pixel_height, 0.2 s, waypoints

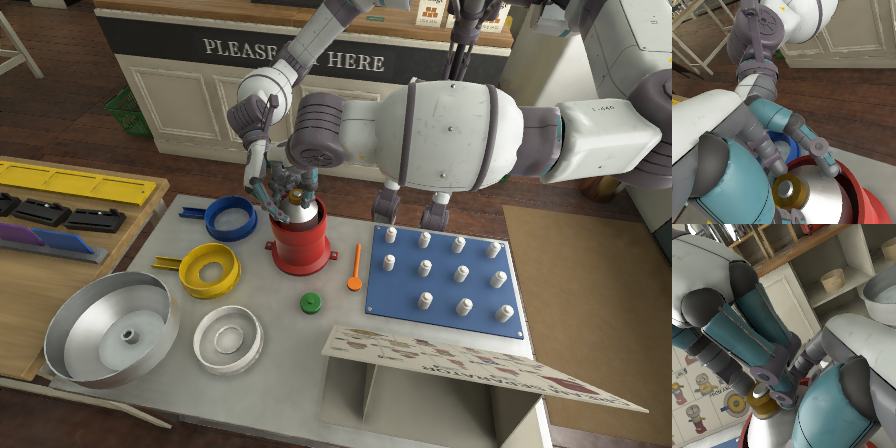R -77 541 509, 75 50 -43, -49 -1 -87, 49, tips 24 11 153, 23 106 155, 9 55 80. L -71 501 500, 2 100 -1, 68 -2 -73, 22, tips 22 -29 153, 22 -88 154, 9 -54 93. Camera 712, 2 77 64, 100 -3 0

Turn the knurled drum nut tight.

R294204165501500500485t495506500i499492500m500500499 L295193210501466502499t500500500i500500500m500500500
